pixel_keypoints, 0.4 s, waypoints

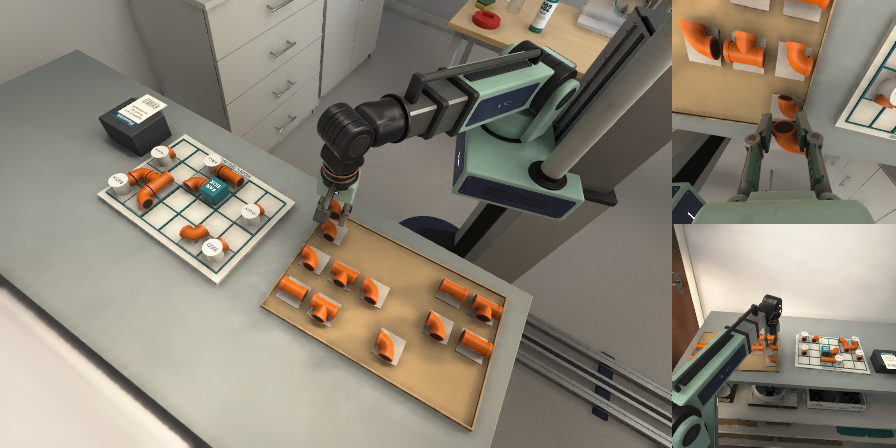R -5 -18 726, -9 56 83, -95 -28 9, 30. Base. Camera 711, 10 -55 -83

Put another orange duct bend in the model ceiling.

R436363529448425532430427518 B500500500
